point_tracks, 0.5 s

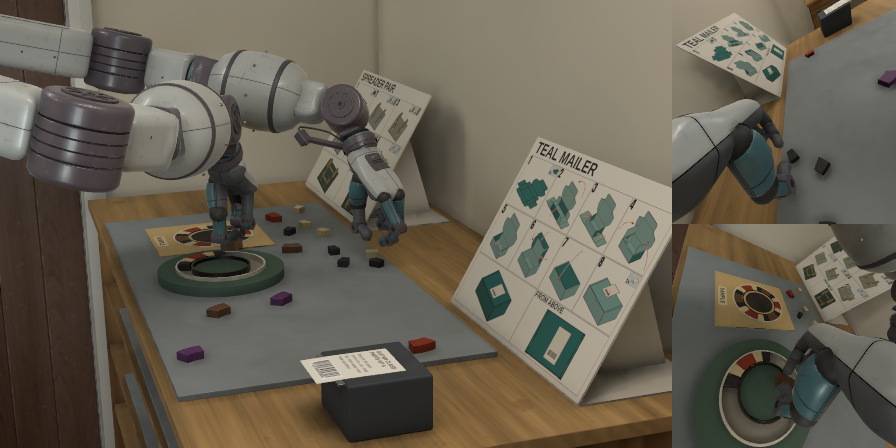R -182 35 1950, -1 99 17, 36 -15 92, 7, tips 24 38 133, 27 74 135, 9 55 81. L 73 34 1999, 0 96 26, -63 -20 75, 14, tips 24 -34 134, 26 -82 135, 9 -54 93. Base. Camera 1506, -2 -96 -27
0: (230.2, 174.7, 1.931)
1: (226.9, 244.5, 1.938)
2: (233.7, 241.9, 1.963)
3: (0.024, 0.038, 0.133)
4: (0.027, 0.074, 0.135)
5: (0.009, 0.055, 0.081)
10: (376.1, 176.7, 1.967)
11: (369.6, 240.2, 2.012)
12: (382.0, 244.3, 1.986)
13: (0.024, -0.034, 0.134)
14: (0.026, -0.082, 0.135)
15: (0.009, -0.054, 0.093)
base: (0.000, 0.000, 0.000)

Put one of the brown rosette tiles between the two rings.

0: (234.1, 177.8, 1.990)
1: (232.2, 245.2, 1.999)
2: (236.3, 243.4, 2.018)
3: (0.025, 0.041, 0.132)
4: (0.028, 0.071, 0.134)
10: (381.0, 180.8, 1.969)
11: (374.6, 244.2, 2.014)
12: (388.3, 248.1, 1.990)
15: (0.009, -0.054, 0.092)
